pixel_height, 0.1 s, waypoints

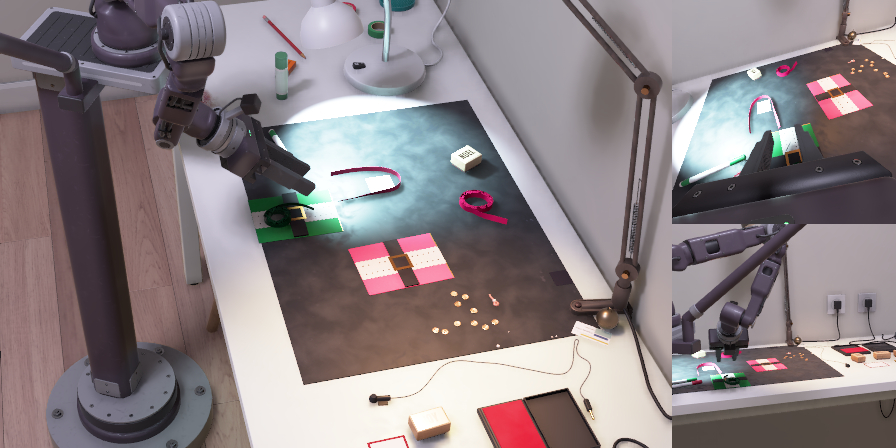R -32 1150 1407, 75 64 15, 20 0 -98, 37. Camera 1225, 1 66 75, 100 -2 0

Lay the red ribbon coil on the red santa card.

R366178075501511495500
